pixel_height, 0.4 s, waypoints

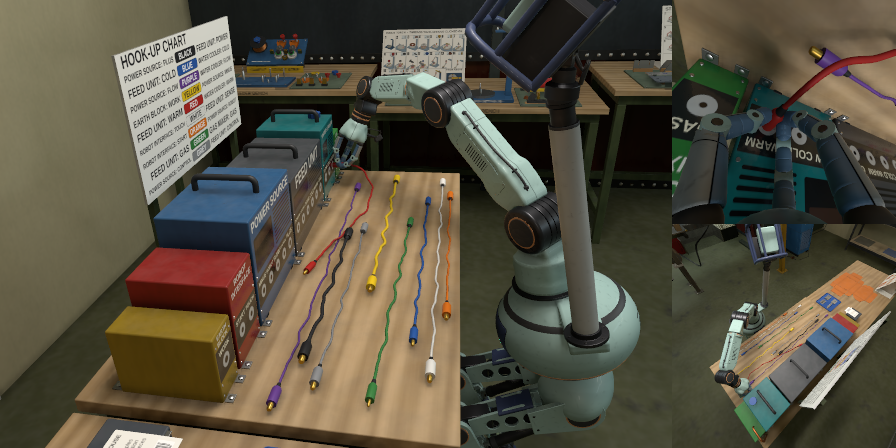R -15 639 1674, -42 91 -6, -17 -14 -98, 6, tips 0 -24 145, 7 2 147, -3 1 146. Base. Camera 719, -2 46 89, 100 5 0

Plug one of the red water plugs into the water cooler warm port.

R340163080501501501526t500525487i463481466m533481466 B500500500
